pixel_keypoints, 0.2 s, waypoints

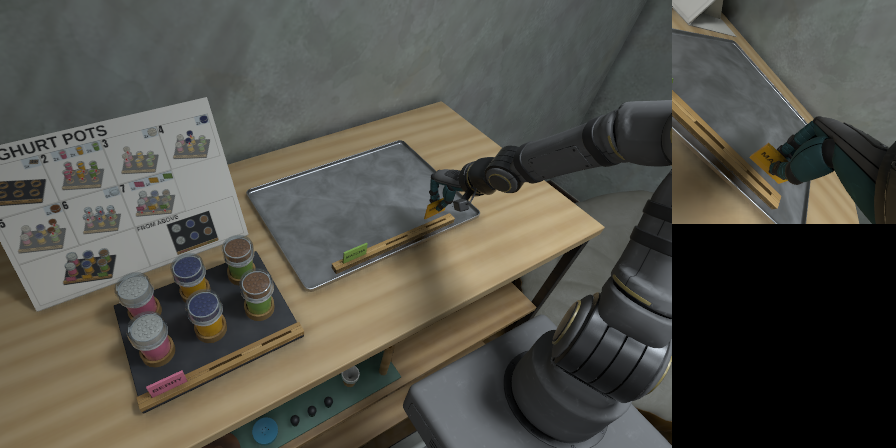R 216 -43 935, -8 63 77, -50 -69 52, 0, tips 12 31 104, 17 43 106, 3 44 105. Base. Camera 738, 5 -68 -73

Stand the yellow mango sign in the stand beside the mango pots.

R587425441577495445569481449t501510497i499493497m500497499 B499501500
